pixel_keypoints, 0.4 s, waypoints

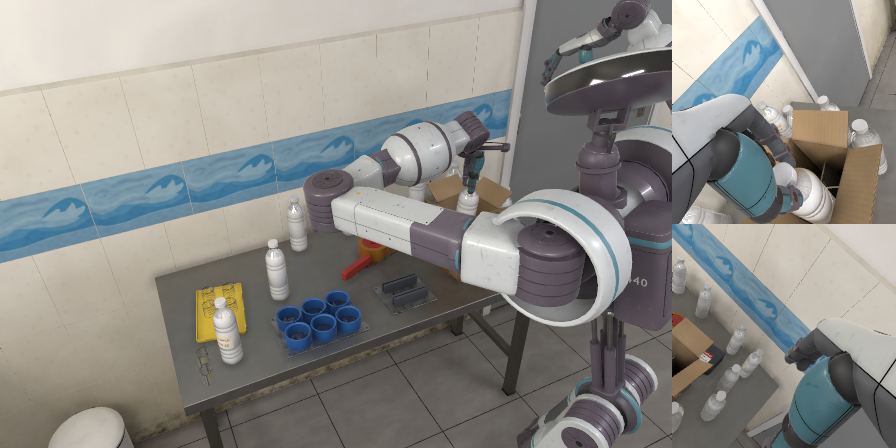R 690 -414 1559, 5 83 56, -67 -38 63, 119, tips 21 -14 152, 30 130 154, 6 130 155. L 408 -125 1585, 5 81 58, -26 58 -78, 18, tips 24 -30 154, 31 -72 154, 5 -67 153. Base. Camera 1942, -5 -83 -55

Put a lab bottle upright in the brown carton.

R736229504751299504707283504 L634398519630453522630447514t500470491i498517494m501506497 B500500500
